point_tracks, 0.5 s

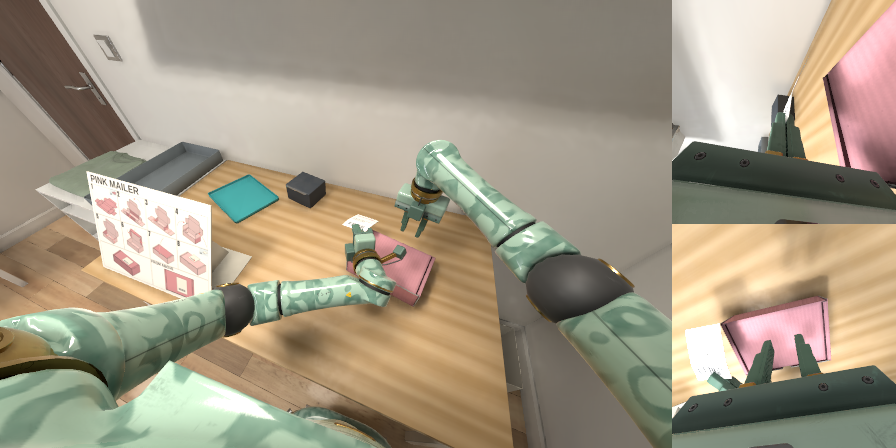R 204 14 607, 0 68 73, 84 40 -36, 30. L 58 15 649, -12 -56 82, 2 82 57, 0. Base. Head 18 47. Camera 616, 0 -68 -73
0: (423.2, 194.0, 0.519)
1: (401.6, 224.6, 0.616)
2: (419.4, 232.0, 0.598)
10: (364.3, 256.7, 0.551)
11: (354.9, 231.0, 0.655)
12: (355.1, 225.5, 0.644)
base: (0.000, 0.000, 0.000)
head: (0.311, 0.818)

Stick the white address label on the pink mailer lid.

0: (423.2, 194.0, 0.519)
1: (401.5, 224.5, 0.616)
2: (419.3, 232.0, 0.598)
10: (412.4, 292.1, 0.493)
11: (393.8, 257.6, 0.596)
12: (394.8, 252.0, 0.585)
head: (0.308, 0.819)
